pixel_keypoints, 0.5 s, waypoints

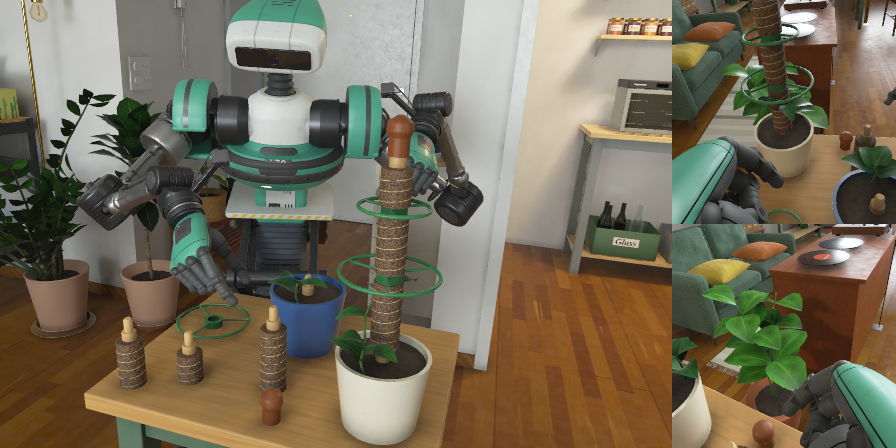R -152 97 806, 63 76 18, -8 30 -95, 42, tips 15 8 124, 15 86 126, 6 43 74, -10 40 66, -22 39 60. L 96 -54 980, -52 84 17, -16 -29 94, 49, tips 15 -3 124, 15 -91 125, 6 -44 74, -10 -40 66, -21 -39 60. Base. Camera 516, 4 -95 -30

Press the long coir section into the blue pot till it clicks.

R377547508432620503425644514t500507500i500493500m500500500r499500500l500500500 L585374500545450497555462503t500500500i500500500m500500500l500500500 B500500500
